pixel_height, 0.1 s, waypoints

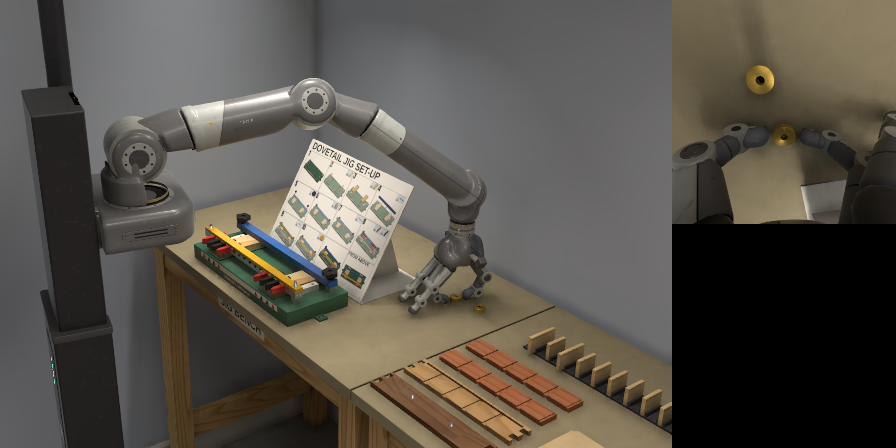R 287 1049 1937, -2 100 -1, -93 -2 -36, 37, tips 0 -31 157, 30 125 157, 0 29 160, -30 123 159. Base. Camera 1053, 0 40 91, 100 0 0

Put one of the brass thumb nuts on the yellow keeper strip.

R454299001499501500489t500505501i500500500m500493500r500502498 B500500500
